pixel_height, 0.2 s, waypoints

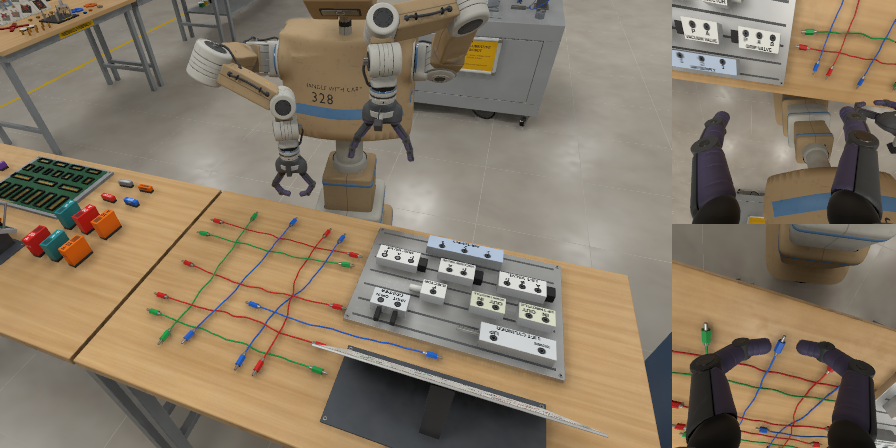R -157 799 997, 0 100 -1, 99 0 -10, 26, tips 0 -22 130, 0 21 131. L 89 576 872, 1 100 0, -99 1 16, 126, tips 0 75 146, 0 -74 147. Base. Camera 871, -3 68 73, 100 4 0

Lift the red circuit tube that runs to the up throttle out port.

R295196072500500500501t500500500i500500500 L381155294500500500500 B523533498
